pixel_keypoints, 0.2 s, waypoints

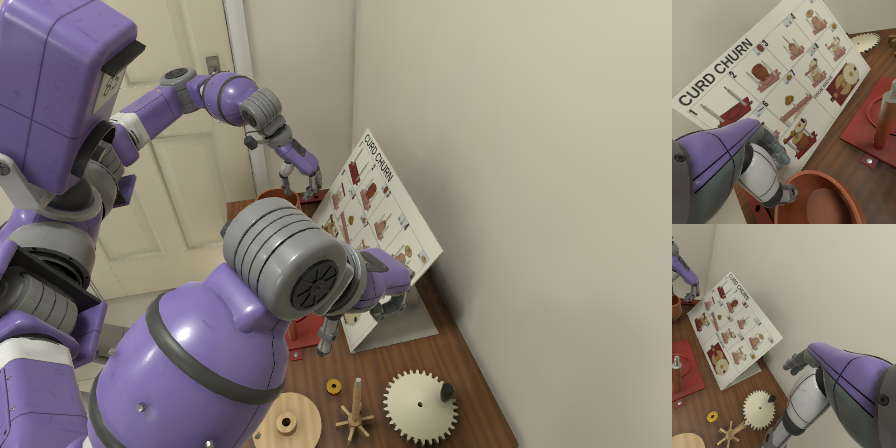R 31 112 480, 0 74 68, 74 -45 49, 96, tips 15 -12 123, 24 105 124, 6 106 125, -10 40 66. L -95 -77 979, -17 71 68, -98 -22 -2, 30, tips 15 -24 124, 21 -69 125, 4 -69 125, -12 -70 122. Base. Camera 740, 0 -74 -68

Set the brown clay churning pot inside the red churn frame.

R528534501489681501557597500t500500500i499500500m500500500r500500501 L466413527454468525469473525t500494500i500506500m500506500r500507500 B500500500
